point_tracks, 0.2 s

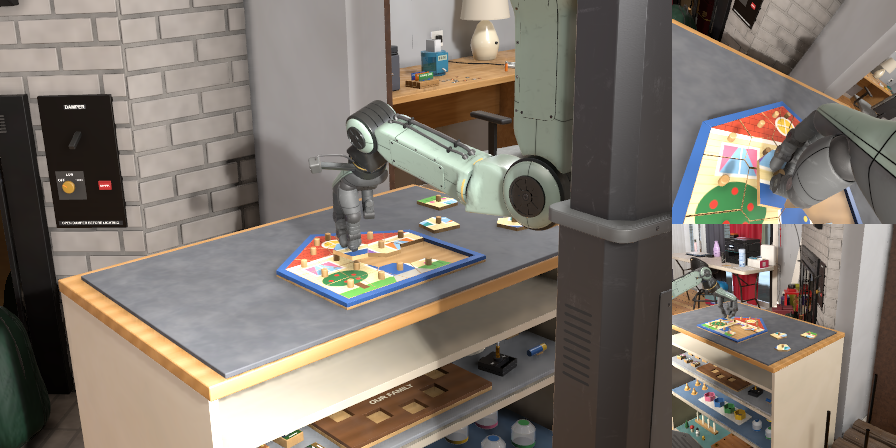R 28 28 1643, 5 95 30, -18 -29 94, 3, tips 20 44 148, 31 65 150, 8 66 150, -13 49 76. Base. Camera 615, -5 -95 -31
0: (348.0, 174.5, 1.606)
1: (351.9, 240.2, 1.632)
2: (349.4, 236.3, 1.653)
3: (0.020, 0.044, 0.148)
4: (0.031, 0.065, 0.150)
5: (0.008, 0.066, 0.150)
6: (-0.013, 0.049, 0.076)
base: (0.000, 0.000, 0.000)

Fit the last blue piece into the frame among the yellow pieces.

0: (362.4, 172.7, 1.628)
1: (366.7, 237.2, 1.656)
2: (363.3, 233.9, 1.675)
3: (0.020, 0.045, 0.148)
4: (0.031, 0.065, 0.149)
5: (0.008, 0.065, 0.150)
